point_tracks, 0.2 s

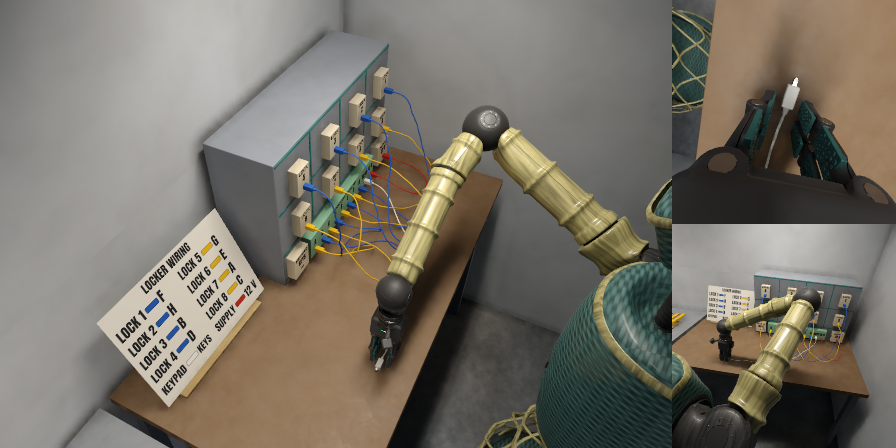R 126 344 1414, -5 78 62, -91 -30 30, 32. Base. Camera 1265, 0 -71 -71
0: (387.7, 322.1, 1.340)
1: (391.6, 355.9, 1.406)
2: (373.4, 348.6, 1.422)
base: (0.000, 0.000, 0.000)

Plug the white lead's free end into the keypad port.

0: (387.7, 322.1, 1.339)
1: (386.3, 353.7, 1.411)
2: (378.8, 350.7, 1.417)
